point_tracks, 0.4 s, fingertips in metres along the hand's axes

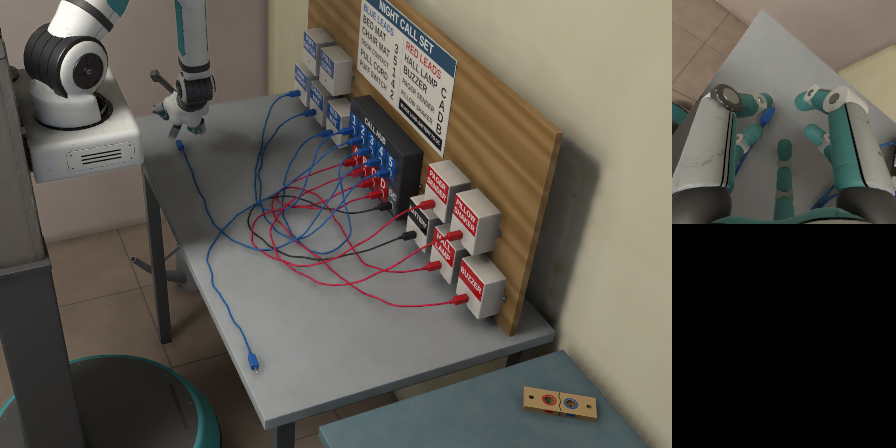R -383 -261 2142, -30 16 94, 95 11 29, 50, tips 0 -33 147, 31 -10 146, 19 27 146, -19 27 146, -32 -11 146. Base. Camera 1201, 5 -80 -60
0: (186.4, 102.9, 2.029)
1: (165.2, 115.2, 2.132)
2: (193.6, 119.1, 2.152)
3 thumb: (0.000, -0.033, 0.147)
4 index: (0.031, -0.010, 0.146)
5 middle: (0.019, 0.027, 0.146)
6 ring: (-0.019, 0.027, 0.146)
7 little: (-0.032, -0.011, 0.146)
base: (0.000, 0.000, 0.000)

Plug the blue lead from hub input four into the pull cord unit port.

0: (184.7, 112.8, 2.070)
1: (164.0, 124.4, 2.172)
2: (191.9, 128.2, 2.192)
6 ring: (-0.018, 0.027, 0.146)
7 little: (-0.032, -0.010, 0.146)
